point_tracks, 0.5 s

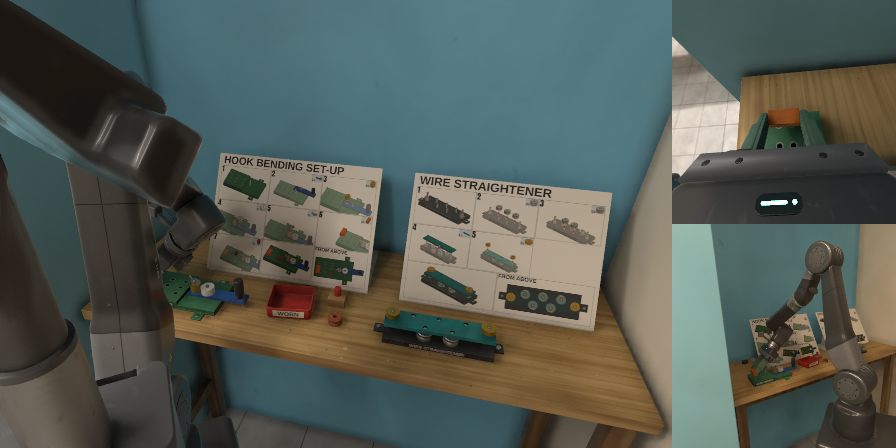R -430 108 994, -70 52 49, 24 -48 84, 43. Base. Camera 659, 1 -87 -50
0: (176.1, 243.8, 0.934)
1: (141.0, 277.7, 0.967)
2: (157.5, 262.0, 1.020)
base: (0.000, 0.000, 0.000)

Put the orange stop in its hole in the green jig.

0: (176.7, 243.9, 0.933)
1: (142.9, 276.5, 0.970)
2: (156.9, 263.2, 1.015)
